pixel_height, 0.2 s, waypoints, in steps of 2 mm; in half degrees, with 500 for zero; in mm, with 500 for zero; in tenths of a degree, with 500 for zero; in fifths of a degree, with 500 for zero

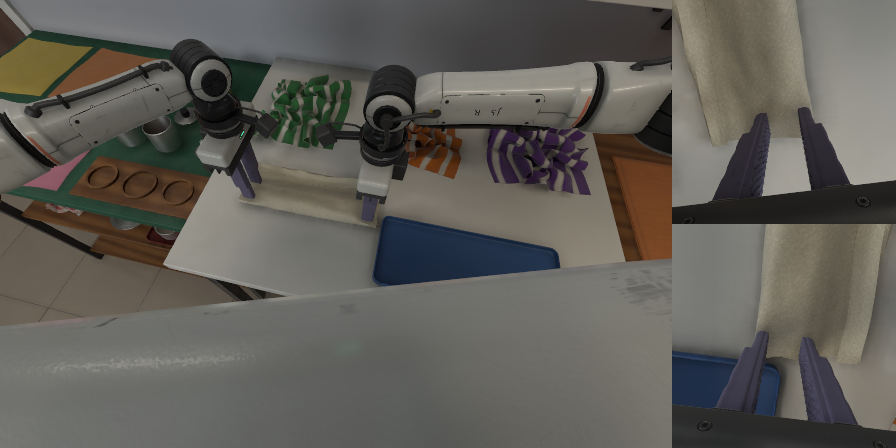R 69 501 305, 0 100 0, 23 0 97, 32. L -180 500 359, 0 100 0, -24 0 -97, 30. Base. Head -6 62. Camera 1327, 0 88 47, 100 0 0

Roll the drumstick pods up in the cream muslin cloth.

R367209407499500500500 L252188407500500500503 B500500500 E500500
